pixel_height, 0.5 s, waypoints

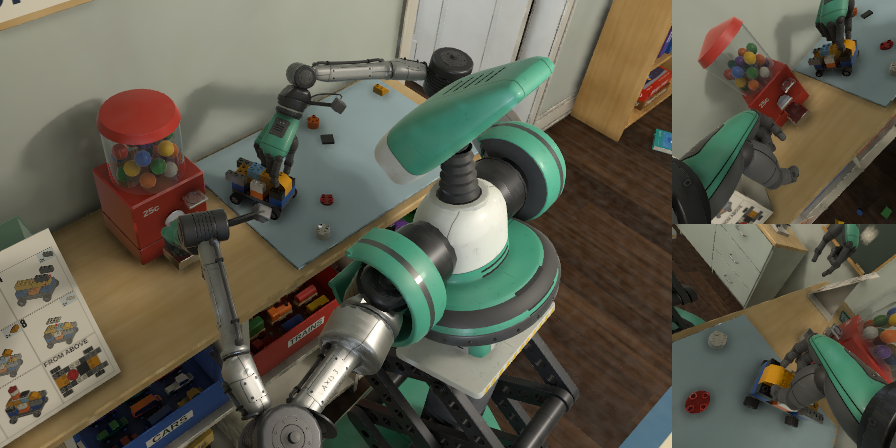R -55 1038 1133, 0 100 0, -46 0 -89, 18, tips 15 24 124, 16 70 125, 7 45 63, -10 41 56, -22 42 51. L -182 962 816, 0 100 0, 45 0 -89, 29, tips 15 -17 124, 15 -77 125, 6 -44 74, -10 -41 66, -22 -39 60. Base. Camera 1140, 5 72 69, 100 -6 0

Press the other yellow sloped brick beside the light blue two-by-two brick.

R300144129500533500509t500493500i500506500m500498509r500499506l500498505 L199260178500500500501t500500500i500501500m501501500r500500500l501500500 B500500500
